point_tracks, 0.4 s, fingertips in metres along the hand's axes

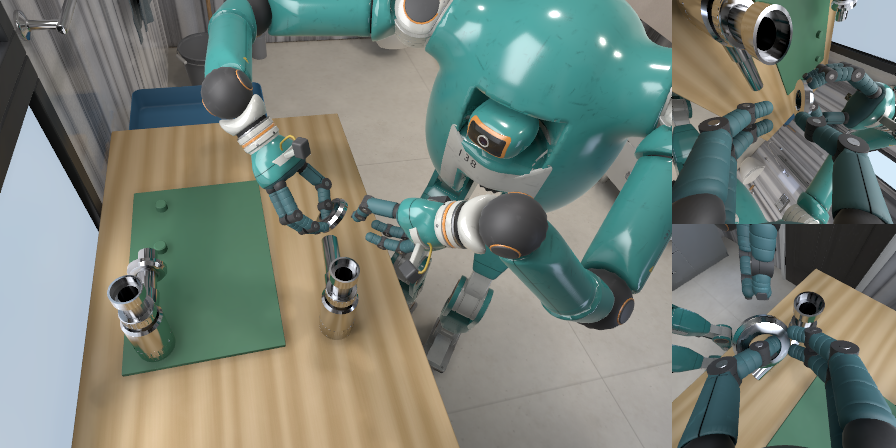R -23 -5 699, 57 78 28, -56 61 -57, 6, tips 0 -12 144, 12 11 146, -12 11 145. L 51 0 679, -63 -1 78, -64 -56 -52, 23, tips 0 21 146, 12 -20 146, -12 -20 147. Base. Camera 1508, 7 -63 -77
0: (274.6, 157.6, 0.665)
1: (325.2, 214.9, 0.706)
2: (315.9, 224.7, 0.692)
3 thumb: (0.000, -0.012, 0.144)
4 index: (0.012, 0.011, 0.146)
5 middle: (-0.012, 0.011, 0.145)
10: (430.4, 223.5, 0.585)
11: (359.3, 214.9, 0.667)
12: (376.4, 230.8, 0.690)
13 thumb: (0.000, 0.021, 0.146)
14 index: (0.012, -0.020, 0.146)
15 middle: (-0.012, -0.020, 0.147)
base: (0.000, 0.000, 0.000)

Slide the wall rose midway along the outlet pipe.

0: (274.4, 157.5, 0.665)
1: (324.0, 215.9, 0.704)
2: (316.7, 223.6, 0.692)
3 thumb: (0.000, 0.001, 0.138)
4 index: (0.012, -0.001, 0.141)
5 middle: (-0.012, 0.002, 0.142)
10: (427.8, 220.8, 0.581)
11: (356.8, 212.1, 0.664)
12: (374.2, 228.3, 0.686)
14 index: (0.012, -0.020, 0.147)
